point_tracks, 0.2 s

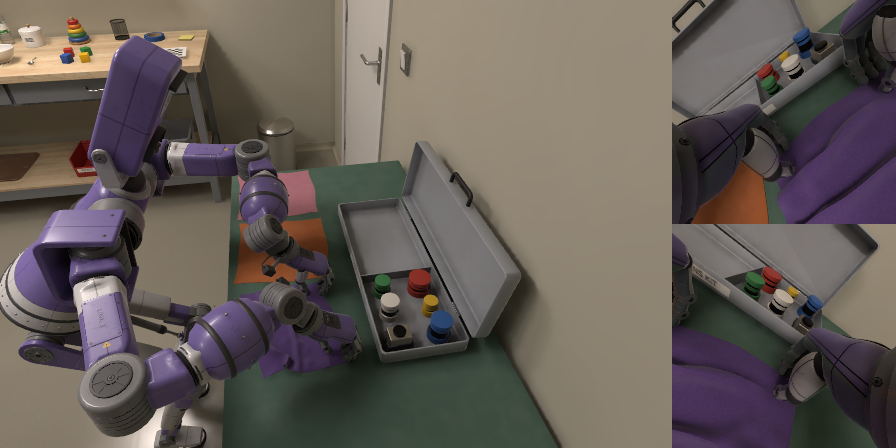R 2 275 917, 0 77 64, 99 -11 13, 17, tips 15 31 125, 21 63 125, 4 63 125, -13 64 121. L -54 169 1045, 0 77 64, -98 11 -13, 18, tips 15 -30 124, 21 -63 125, 4 -64 125, -12 -64 122. Base. Camera 1613, 0 -77 -64
0: (335.8, 313.0, 0.840)
1: (327.4, 348.1, 0.914)
2: (344.0, 345.6, 0.919)
3: (0.015, 0.031, 0.125)
4: (0.021, 0.063, 0.125)
5: (0.004, 0.063, 0.125)
6: (-0.013, 0.064, 0.121)
10: (311.9, 255.7, 0.969)
11: (306.1, 290.7, 1.043)
12: (321.1, 288.7, 1.048)
13: (0.015, -0.030, 0.124)
14: (0.021, -0.063, 0.125)
15: (0.004, -0.064, 0.125)
16: (-0.012, -0.064, 0.122)
base: (0.000, 0.000, 0.000)

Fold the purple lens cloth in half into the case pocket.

0: (337.9, 313.9, 0.842)
1: (329.3, 348.9, 0.916)
2: (345.7, 346.4, 0.921)
3: (0.015, 0.030, 0.124)
10: (314.5, 256.2, 0.971)
11: (308.5, 291.0, 1.045)
12: (323.2, 289.1, 1.050)
14: (0.021, -0.063, 0.126)
16: (-0.012, -0.063, 0.122)
